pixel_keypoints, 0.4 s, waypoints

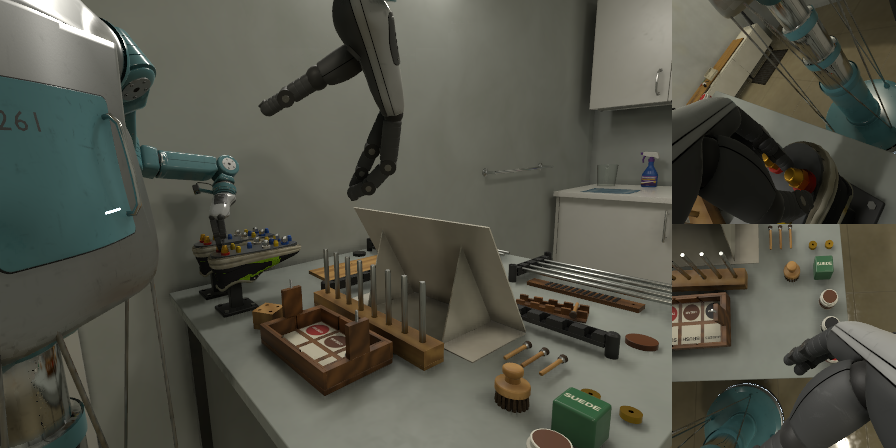R -20 -79 386, -66 61 44, 74 63 22, 96, tips 15 -12 123, 21 106 124, 4 106 125. L -313 54 1037, 4 98 18, -17 -17 97, 13, tips 16 -28 124, 15 -67 125, 7 -44 70. Base. Camera 416, -4 -98 -18

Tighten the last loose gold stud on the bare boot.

R566239500t500500500i500500500 L380461499382525490387526508t499500500i500501500m499500503 B500500500
